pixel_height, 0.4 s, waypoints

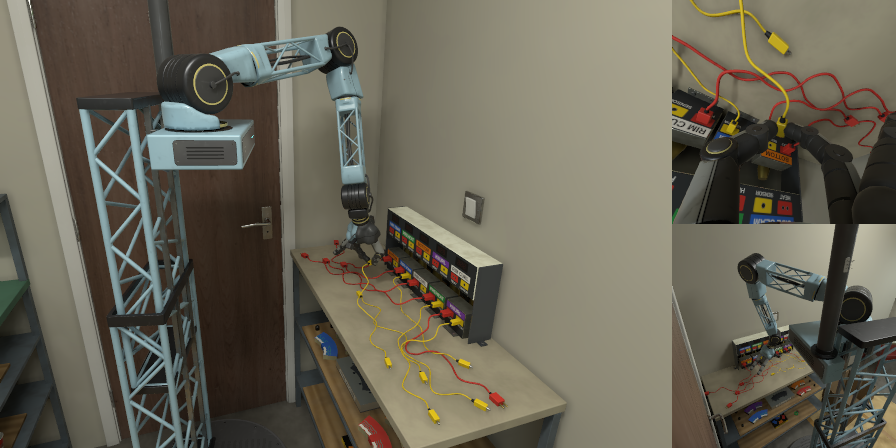R 132 622 1363, 22 93 30, -80 0 60, 7, tips 0 -20 176, 30 126 156, 0 10 176, -30 126 156. Base. Camera 737, 1 34 94, 100 -2 0

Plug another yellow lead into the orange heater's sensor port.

R377259078500550500493t500520492i500499501m500468481r500500500 B500500500
